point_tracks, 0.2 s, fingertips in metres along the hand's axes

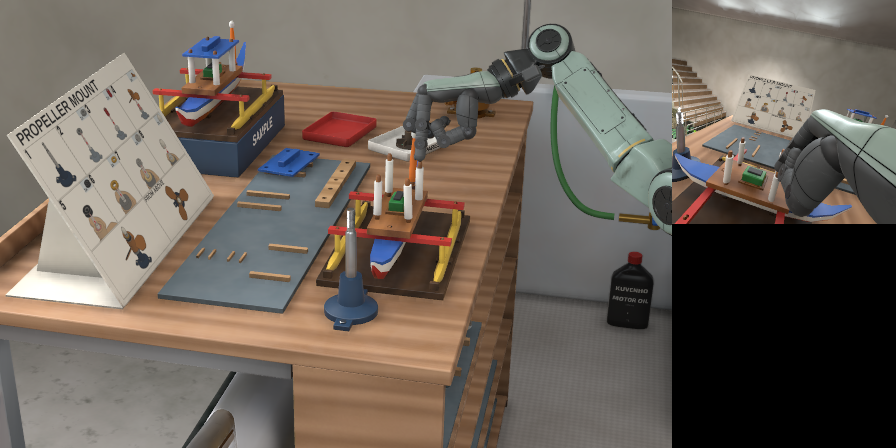R 140 -116 1772, -40 91 6, -90 -40 14, 0, tips 27 53 96, 23 58 149, 8 52 90, -14 48 80. Base. Camera 804, -1 -91 -42
0: (452.0, 82.3, 1.765)
1: (427.5, 153.4, 1.771)
2: (416.2, 148.5, 1.774)
3 thumb: (0.027, 0.053, 0.096)
4 index: (0.023, 0.058, 0.149)
5 middle: (0.008, 0.052, 0.090)
6 ring: (-0.014, 0.048, 0.080)
base: (0.000, 0.000, 0.000)

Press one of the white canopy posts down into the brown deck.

0: (450.5, 77.8, 1.764)
1: (426.1, 149.0, 1.769)
2: (414.8, 144.1, 1.772)
3 thumb: (0.028, 0.053, 0.097)
4 index: (0.023, 0.057, 0.149)
